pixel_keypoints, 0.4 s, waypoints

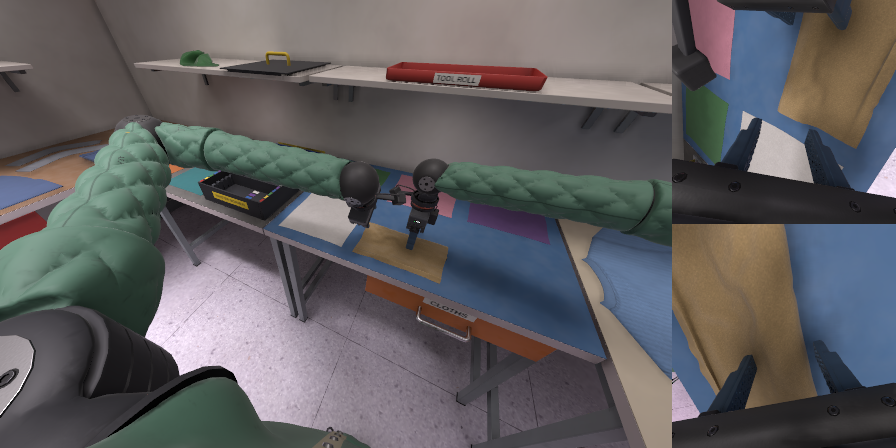R 235 41 689, 0 76 65, 43 -59 68, 66. L 97 -25 657, 25 28 93, -36 92 -18, 51. Base. Camera 1273, 0 -76 -66

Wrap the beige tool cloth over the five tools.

R583478515571537514577511513 L526462500 B500500500
